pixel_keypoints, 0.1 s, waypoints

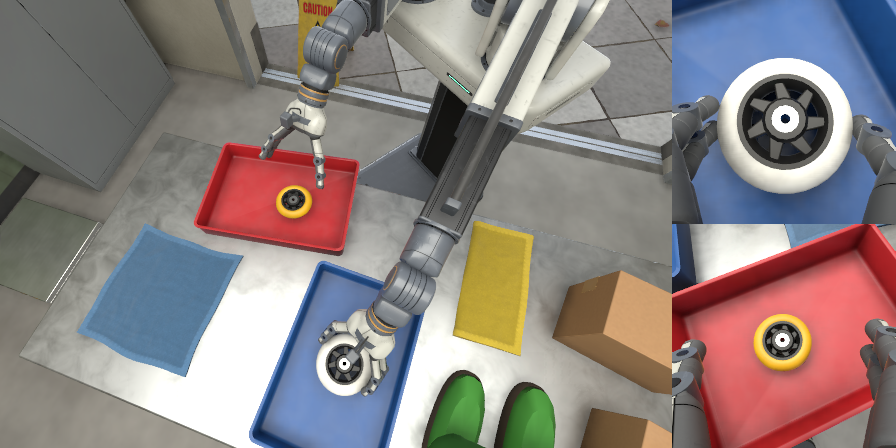R -98 -129 713, -32 79 52, -84 -49 22, 126, tips 0 -76 146, 12 74 147, -12 74 147. L 22 278 636, -38 73 57, -72 -62 32, 107, tips 0 64 146, 12 -61 147, -12 -60 147. Camera 738, -4 -39 -92

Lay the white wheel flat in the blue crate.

R470337502483436501431393501t500499500i500500500m500500500 L535658528491673521530736530t500496501i500504501m500503501
